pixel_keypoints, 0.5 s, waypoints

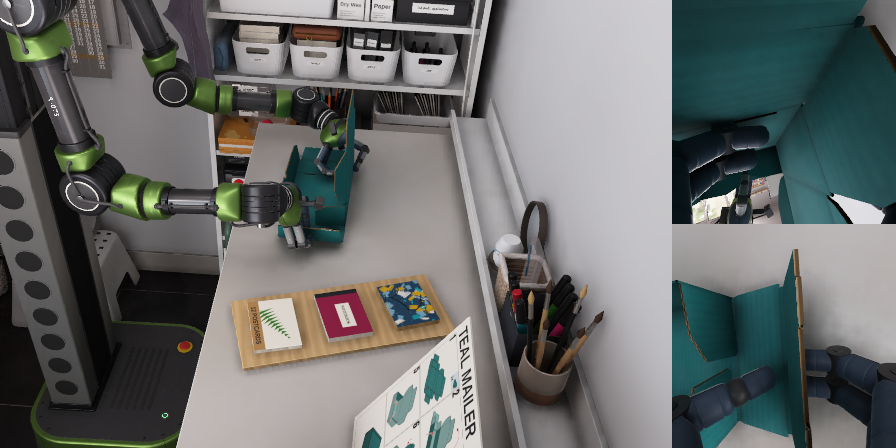R -62 21 1475, 35 54 77, -8 83 -55, 14, tips 0 -14 126, 12 17 129, -12 17 129. L 24 -128 1695, 19 94 -28, 95 -25 -19, 37, tips 0 31 130, 12 -19 128, -12 -27 131. Base. Camera 923, 5 -80 -59

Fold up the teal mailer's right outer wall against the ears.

R449448524474497508473507512t500513494i500488496m500487495 L498368503518424502495434503t500499500i500493503m500500500 B500500500
